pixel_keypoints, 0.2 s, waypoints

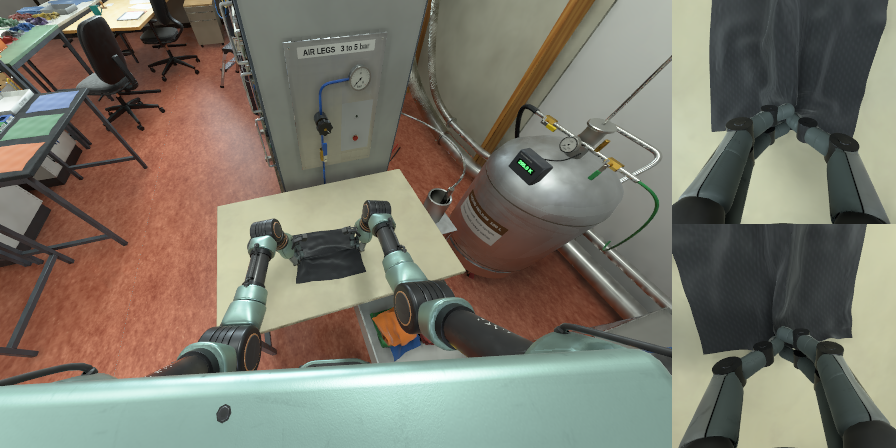R 76 75 898, -20 48 85, -22 -87 44, 0, tips 0 -9 145, 12 1 147, -12 1 147. L -141 116 870, 26 40 88, 22 86 -45, 0, tips 0 12 145, 12 3 145, -12 0 146. Base. Head -3 55. Camera 1606, 0 -57 -82

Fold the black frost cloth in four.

R529504488519529489518522489t500511495i500491496m500492496 L447527488463545489462538489t500490496i500506497m500509496 B500500500 E499500
